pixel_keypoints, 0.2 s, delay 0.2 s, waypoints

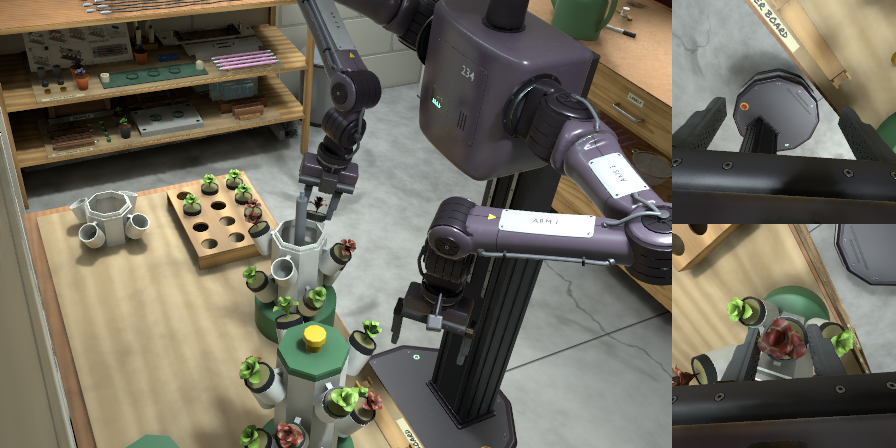R -40 -28 1484, -26 76 60, 96 21 16, 44. L 164 218 1284, -8 78 62, -94 -27 22, 110. Base. Camera 1138, 8 -78 -62

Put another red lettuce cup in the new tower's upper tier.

R495409501466475501493484501 L602606501556663501626696501 B500501500
